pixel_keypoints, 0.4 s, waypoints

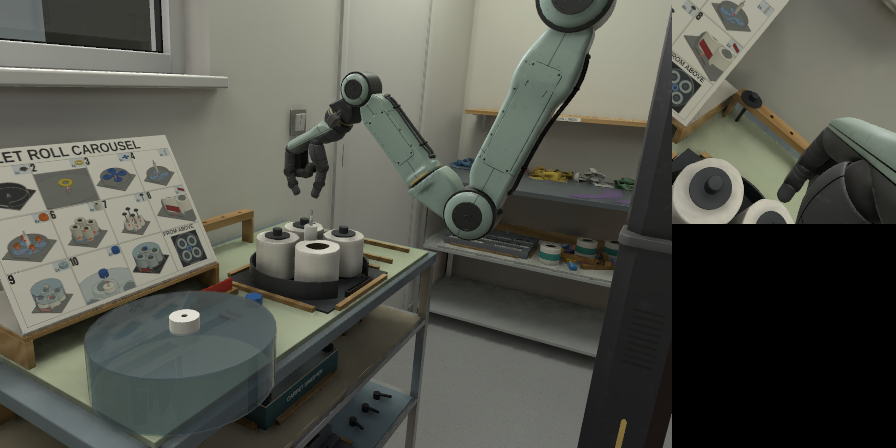R -70 -80 1186, -3 95 31, -87 -18 46, 16, tips 19 32 148, 20 81 150, 8 53 89, -13 49 79. Base. Camera 1342, 5 -96 -27

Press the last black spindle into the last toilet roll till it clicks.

R406383517412460517402458514t500500500i500499501m499500500r500500500 B500500500
